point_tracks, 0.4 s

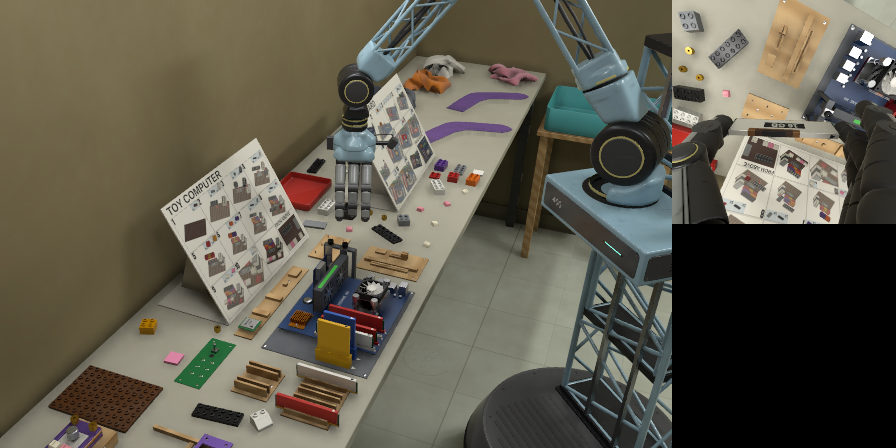R 43 -72 1794, 0 87 50, -5 50 -87, 128, tips 0 -77 176, 30 94 176, 0 75 178, -30 94 177. Camera 1015, 1 -87 -50
0: (353.3, 148.4, 1.734)
1: (353.3, 179.8, 1.858)
2: (351.8, 208.1, 1.730)
3: (0.000, -0.077, 0.176)
4: (0.030, 0.094, 0.176)
5: (0.000, 0.075, 0.178)
6: (-0.030, 0.094, 0.177)

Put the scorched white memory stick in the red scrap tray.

0: (353.3, 133.1, 1.811)
1: (362.0, 166.3, 1.924)
2: (342.2, 187.7, 1.819)
3: (0.000, -0.069, 0.178)
4: (0.030, 0.093, 0.177)
5: (0.000, 0.063, 0.180)
